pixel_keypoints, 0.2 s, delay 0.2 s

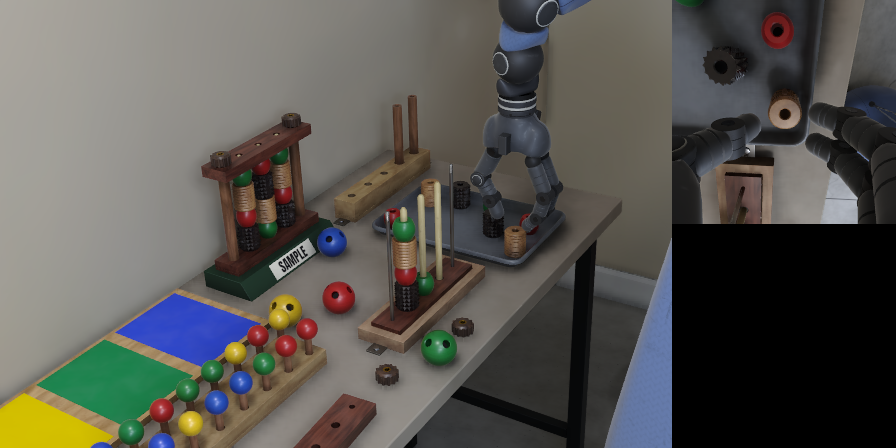R 296 -21 1640, 6 89 46, 81 22 -54, 41, tips 0 -32 177, 15 31 178, -15 31 179. Base. Camera 840, -7 -89 -46

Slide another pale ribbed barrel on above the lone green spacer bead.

R679388503659480503695493502t500500500i500500500m500500500 B500500500
